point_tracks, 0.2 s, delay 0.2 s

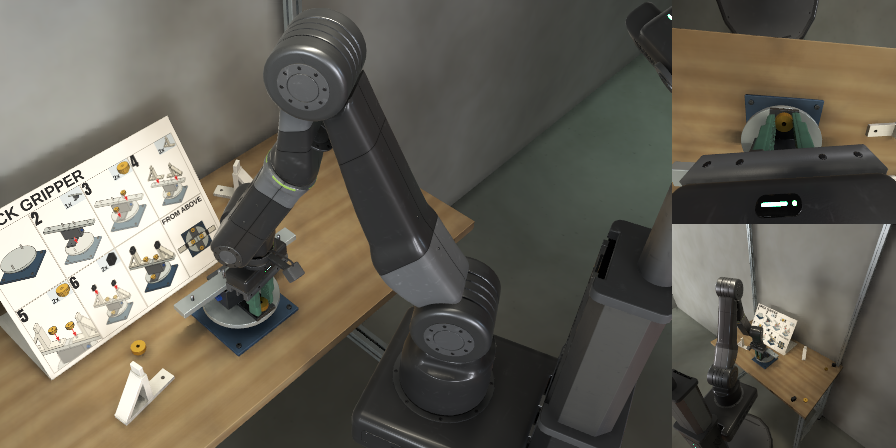R -133 140 1349, 0 70 71, -57 58 -58, 23. Base. Camera 1131, 0 -70 -71
0: (255.1, 256.0, 1.264)
1: (267.8, 293.6, 1.362)
2: (252.5, 309.3, 1.337)
base: (0.000, 0.000, 0.000)

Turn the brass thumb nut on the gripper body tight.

0: (254.7, 255.3, 1.265)
1: (265.4, 300.6, 1.350)
2: (253.9, 301.1, 1.349)
